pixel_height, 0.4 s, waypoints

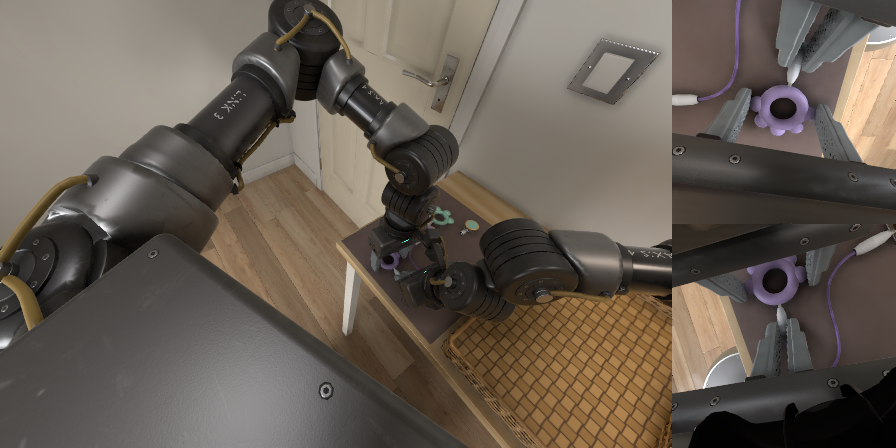R 150 515 247, -24 83 50, 90 0 43, 9. L 126 517 297, 0 100 -1, -90 0 -43, 68. Base. Camera 534, 0 79 61, 100 0 0

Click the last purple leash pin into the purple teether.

R402277018500500500513 L388258015500500500514 B500500500
